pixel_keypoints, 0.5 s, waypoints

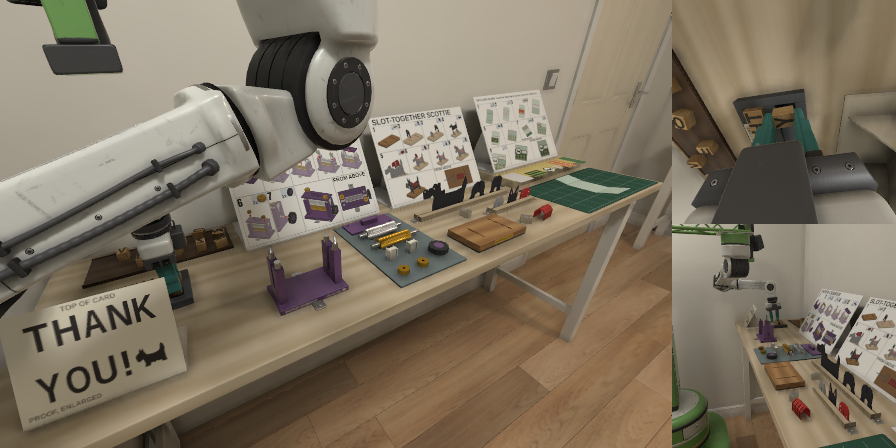R -329 114 602, -2 84 55, 48 49 -73, 29. Base. Camera 414, -4 -89 -46

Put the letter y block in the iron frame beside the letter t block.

R319513518337580503338598510 B500500500
